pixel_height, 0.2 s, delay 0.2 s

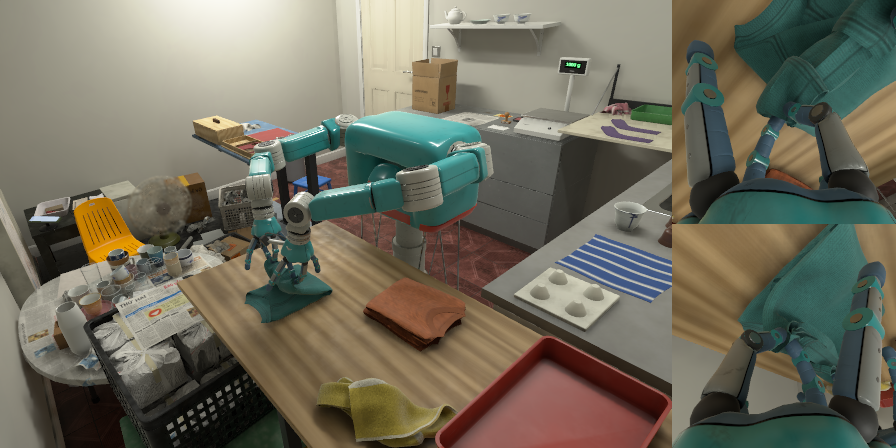R -237 659 1063, 4 97 -23, 63 -20 -75, 1, tips 0 -5 123, 84 0 118, 0 10 122, -75 0 122. L -156 658 956, -18 98 5, -61 -15 78, 1, tips 0 8 123, 82 0 119, 0 -7 124, -75 0 122. Base. Camera 760, -3 46 89, 100 7 0

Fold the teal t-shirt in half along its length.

R261271070494499498499t500526478i501500499m500464467r500500500 L285292071502501505499t500473479i500500500m500538462r500500500 B500500500
